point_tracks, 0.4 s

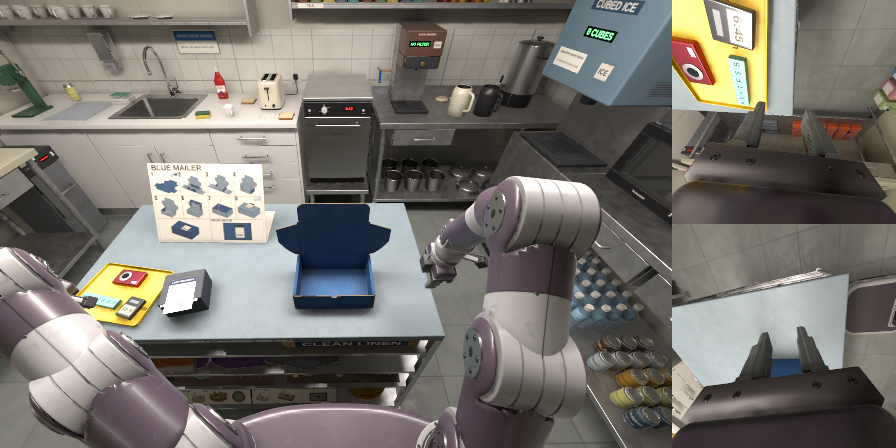R 265 152 758, 0 57 82, 0 82 -57, 36. L -704 236 684, -39 59 70, -20 69 -70, 52. Base. Head 0 43. Camera 1653, 0 -73 -69
0: (442.0, 257.0, 0.659)
1: (426.2, 267.2, 0.774)
2: (430.2, 285.8, 0.742)
10: (43.7, 295.8, 0.600)
11: (48.0, 328.1, 0.659)
12: (73.4, 302.2, 0.709)
base: (0.000, 0.000, 0.000)
head: (0.000, 0.758)

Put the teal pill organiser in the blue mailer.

0: (442.6, 258.0, 0.654)
1: (426.6, 268.1, 0.770)
2: (430.6, 286.8, 0.738)
10: (41.5, 297.4, 0.596)
11: (46.0, 329.7, 0.655)
12: (71.9, 303.3, 0.705)
base: (0.025, 0.000, -0.001)
